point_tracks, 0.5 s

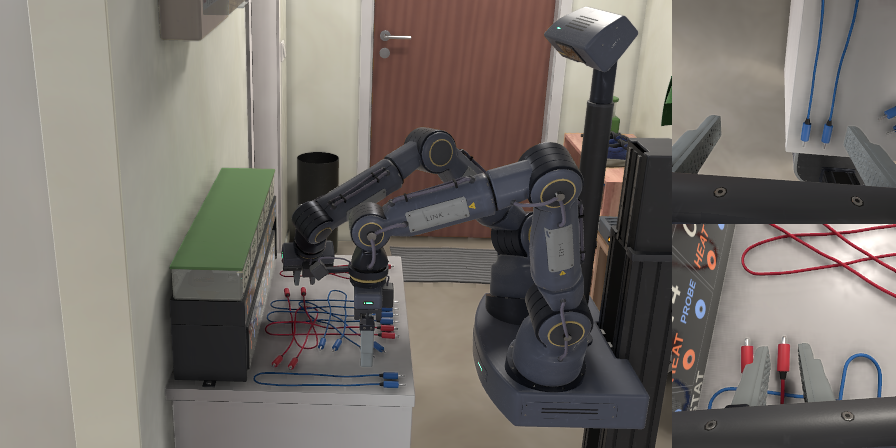R -72 126 1961, -11 58 81, 99 -5 16, 25. L 54 213 1536, -1 93 36, 2 -36 93, 110. Base. Camera 858, 1 -93 -36
0: (307.7, 248.9, 1.864)
1: (293.8, 278.5, 1.958)
2: (313.2, 277.4, 1.965)
10: (367.0, 280.8, 1.493)
11: (364.9, 324.8, 1.596)
12: (365.7, 360.2, 1.475)
base: (0.000, 0.000, 0.000)

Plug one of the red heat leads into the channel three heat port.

0: (307.1, 252.8, 1.871)
1: (293.3, 283.9, 1.961)
2: (312.6, 282.6, 1.969)
10: (367.1, 280.7, 1.493)
11: (364.9, 324.8, 1.596)
12: (365.8, 360.1, 1.475)
